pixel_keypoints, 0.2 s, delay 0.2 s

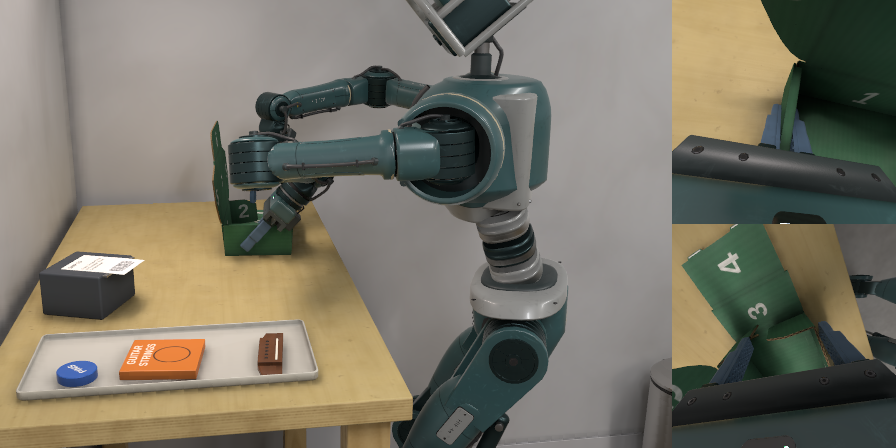R -141 -58 1822, -1 95 30, 99 5 -14, 87. L -180 39 1629, -68 72 16, -7 -28 96, 9. Base. Camera 512, 0 -96 -27

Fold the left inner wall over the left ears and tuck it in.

R436387502416463502459465502 L452482504412540501411545505 B500500500
